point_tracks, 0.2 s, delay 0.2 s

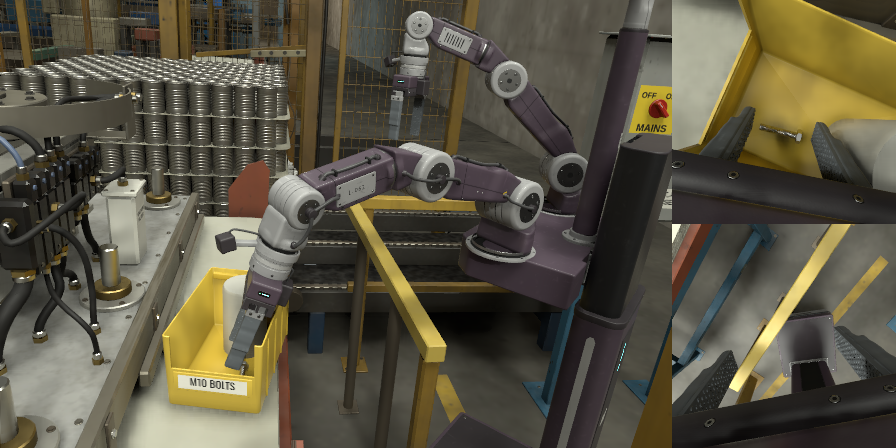R 178 -237 1377, -9 94 33, 56 -23 80, 110. L -160 198 854, -39 88 26, -10 -32 94, 65. Camera 1450, 6 -93 -36
0: (409.8, 84.3, 1.337)
1: (391.6, 134.1, 1.325)
2: (414.6, 129.6, 1.429)
10: (261.9, 282.6, 0.823)
11: (237.4, 332.6, 0.894)
12: (233.4, 361.3, 0.814)

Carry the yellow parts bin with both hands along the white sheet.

0: (393.0, 99.9, 1.302)
1: (378.6, 147.6, 1.265)
2: (385.6, 148.7, 1.379)
10: (267.1, 238.1, 0.814)
11: (230.9, 299.3, 0.855)
12: (244.6, 318.1, 0.796)
